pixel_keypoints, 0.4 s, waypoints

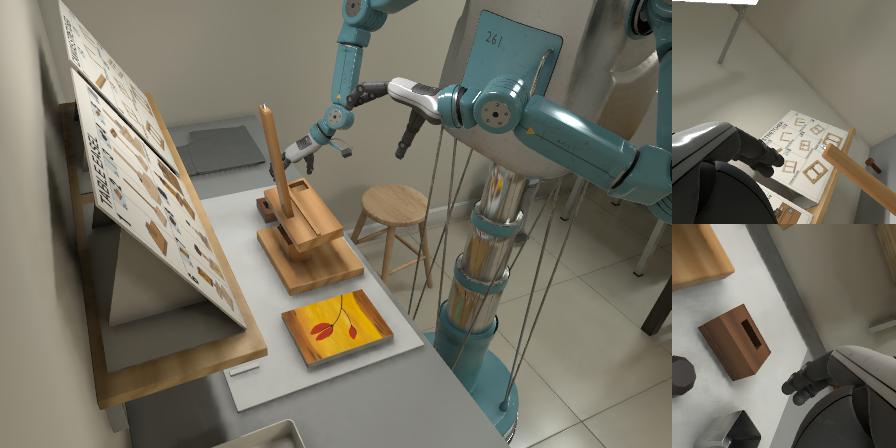R -126 -146 1527, -25 57 78, -89 18 -42, 92, tips 15 -7 124, 21 100 125, 4 100 125. L 72 -166 902, -54 47 70, 68 73 3, 96, tips 15 12 123, 21 -106 124, 4 -106 125. Camera 895, 5 -80 -60

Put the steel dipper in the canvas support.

R464384501471422500439429502t500503500i500497500m500497500
